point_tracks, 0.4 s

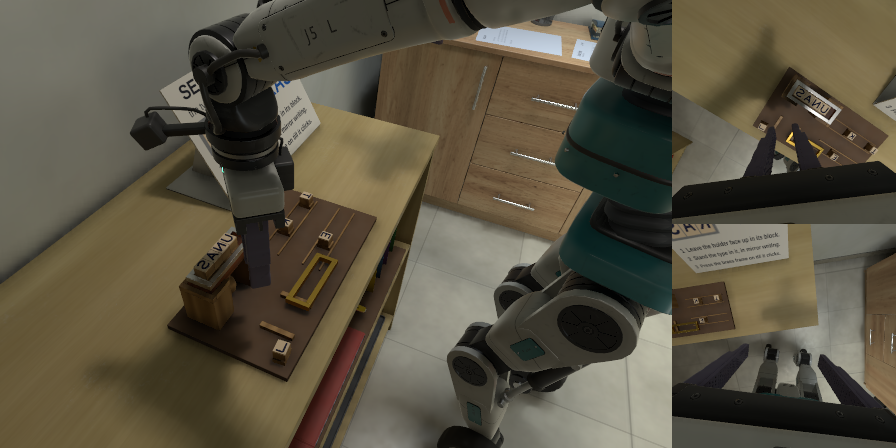R 205 -337 746, -5 73 68, 64 -49 59, 128. L -98 51 545, -6 73 68, -31 -66 68, 30. Base. Camera 545, 5 -73 -68
0: (475.3, -58.7, 0.665)
1: (433.9, 34.7, 0.703)
2: (476.1, 14.5, 0.789)
10: (248.6, 188.4, 0.463)
11: (252.2, 250.2, 0.562)
12: (259.8, 279.5, 0.528)
base: (0.000, 0.000, 0.000)

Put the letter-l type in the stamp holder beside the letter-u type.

0: (475.3, -58.7, 0.665)
1: (433.8, 34.7, 0.703)
2: (476.0, 14.5, 0.789)
10: (279.2, 258.8, 0.462)
11: (289.4, 309.1, 0.562)
12: (274.6, 341.8, 0.526)
